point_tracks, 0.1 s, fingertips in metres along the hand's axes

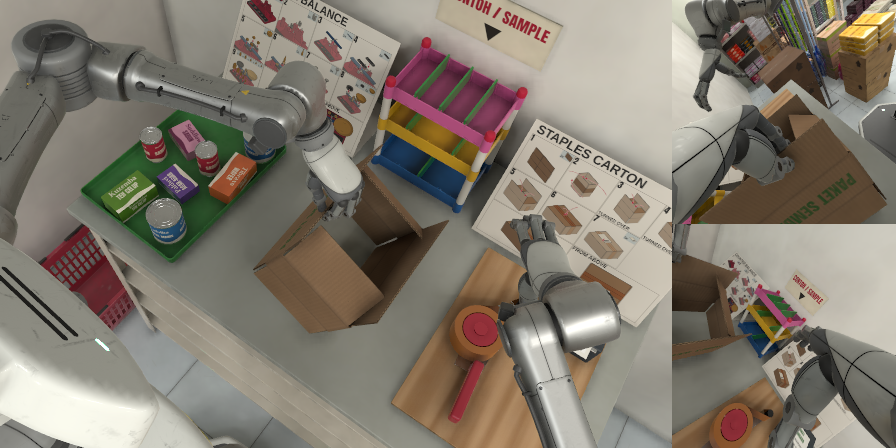R 300 93 978, -5 38 93, 11 -92 38, 104, tips 6 -39 115, 25 142 112, 7 142 113, -12 143 109. L -17 -26 1027, -14 44 89, -76 -63 19, 0, tips 17 -43 133, 25 -57 135, 6 -57 135, -11 -56 132. Base. Camera 2024, 6 -50 -86
0: (542.5, 255.4, 0.867)
1: (515.5, 315.2, 0.955)
2: (515.3, 244.2, 1.002)
3 thumb: (0.006, -0.039, 0.115)
4 index: (0.025, 0.142, 0.112)
5 middle: (0.007, 0.142, 0.113)
6 ring: (-0.012, 0.143, 0.109)
10: (335.1, 172.7, 0.920)
11: (321.0, 204.4, 1.029)
12: (329.6, 211.6, 1.025)
13 thumb: (0.017, -0.043, 0.133)
14 index: (0.025, -0.057, 0.135)
15 middle: (0.006, -0.057, 0.135)
16 ring: (-0.011, -0.056, 0.132)
base: (0.000, 0.000, 0.000)

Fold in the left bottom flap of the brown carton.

0: (543.0, 256.0, 0.868)
1: (516.0, 315.8, 0.955)
2: (515.7, 244.7, 1.002)
3 thumb: (0.006, -0.039, 0.116)
6 ring: (-0.011, 0.143, 0.109)
10: (335.5, 182.9, 0.921)
11: (325.3, 217.6, 1.028)
12: (334.5, 224.0, 1.023)
13 thumb: (0.016, -0.070, 0.120)
14 index: (0.021, -0.039, 0.127)
15 middle: (0.006, -0.048, 0.130)
16 ring: (-0.011, -0.051, 0.129)
